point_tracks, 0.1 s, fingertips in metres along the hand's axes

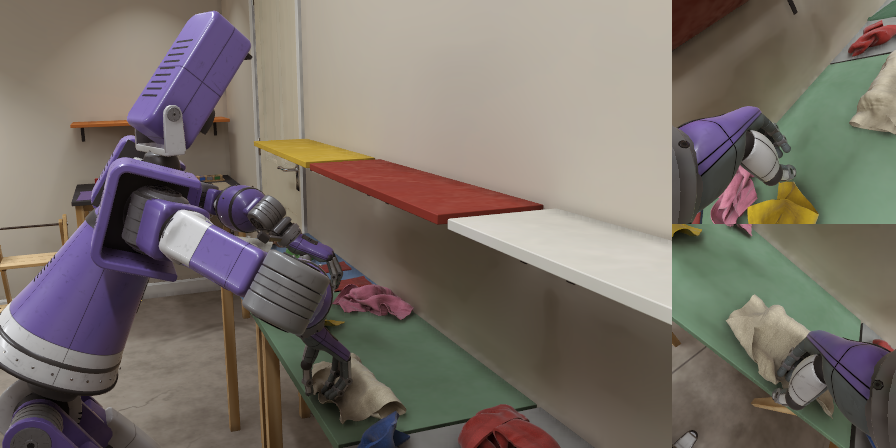R -33 317 1260, -21 97 14, 89 13 45, 20, tips 15 30 124, 21 64 126, 4 64 125, -13 65 121. L -31 155 1552, 16 97 20, -98 13 14, 20, tips 15 -29 125, 21 -64 125, 4 -64 125, -13 -65 122. Base. Camera 605, -2 -98 -22
0: (330.7, 329.1, 1.243)
1: (308.3, 387.9, 1.251)
2: (326.8, 388.3, 1.268)
3 thumb: (0.015, 0.030, 0.124)
4 index: (0.021, 0.064, 0.126)
5 middle: (0.004, 0.064, 0.125)
6 ring: (-0.013, 0.065, 0.121)
10: (313.5, 239.7, 1.528)
11: (313.6, 289.4, 1.555)
12: (330.2, 287.4, 1.550)
13 thumb: (0.015, -0.029, 0.125)
14 index: (0.021, -0.064, 0.125)
15 middle: (0.004, -0.064, 0.125)
16 ring: (-0.013, -0.065, 0.122)
base: (0.000, 0.000, 0.000)

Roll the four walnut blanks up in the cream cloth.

0: (330.3, 327.7, 1.241)
1: (307.4, 386.8, 1.248)
2: (327.9, 387.0, 1.268)
3 thumb: (0.015, 0.027, 0.124)
4 index: (0.021, 0.067, 0.125)
5 middle: (0.004, 0.067, 0.125)
6 ring: (-0.013, 0.068, 0.121)
10: (314.2, 240.1, 1.524)
11: (313.2, 290.1, 1.550)
12: (331.1, 288.0, 1.545)
13 thumb: (0.015, -0.027, 0.125)
14 index: (0.021, -0.066, 0.125)
15 middle: (0.004, -0.067, 0.125)
16 ring: (-0.013, -0.067, 0.122)
